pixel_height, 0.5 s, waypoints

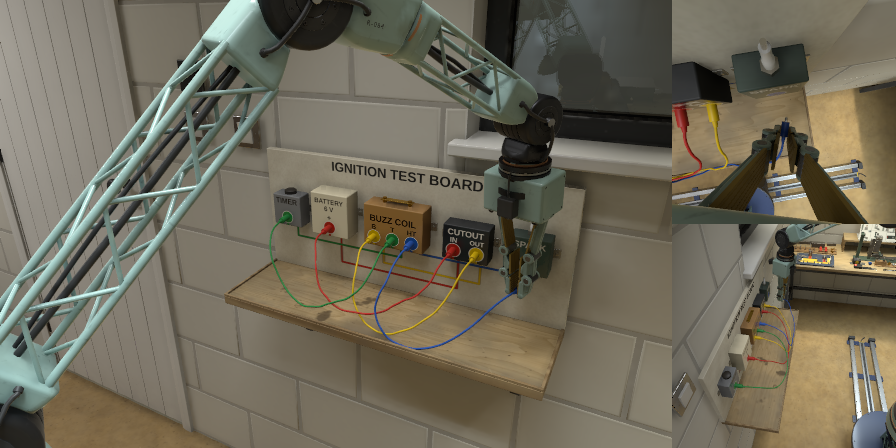R 343 547 952, 7 100 6, 67 0 -74, 13. Camera 706, -1 39 92, 100 3 0

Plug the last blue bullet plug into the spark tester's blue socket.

R522267182500465500487
